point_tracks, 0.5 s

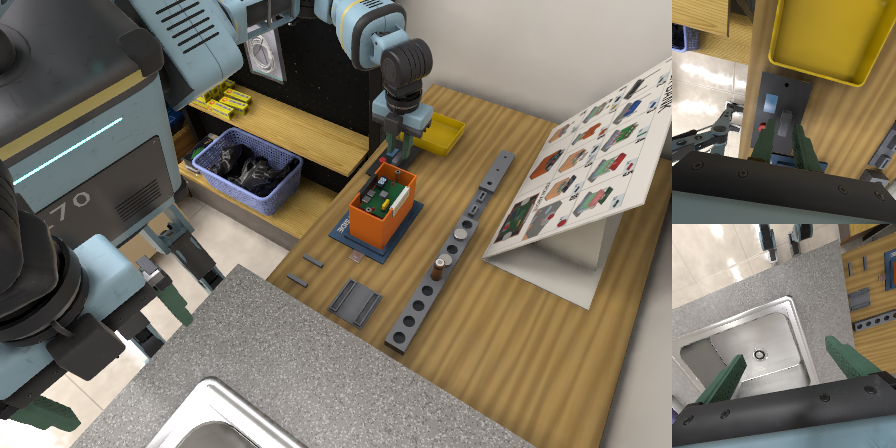R -188 123 375, 6 59 80, 65 -63 42, 110. L 137 -162 912, 6 59 80, 83 42 -37, 24. Base. Camera 692, -6 -59 -80
0: (41.1, 300.8, 0.279)
1: (57.0, 420.5, 0.348)
2: (183.0, 308.3, 0.402)
10: (401.7, 103.3, 0.815)
11: (406.8, 152.2, 0.903)
12: (388.8, 144.9, 0.920)
base: (0.000, 0.000, 0.000)

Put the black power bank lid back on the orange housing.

0: (41.4, 301.0, 0.279)
1: (57.2, 420.7, 0.348)
2: (183.1, 308.4, 0.402)
10: (401.5, 109.6, 0.824)
11: (406.5, 157.5, 0.913)
12: (388.8, 150.1, 0.929)
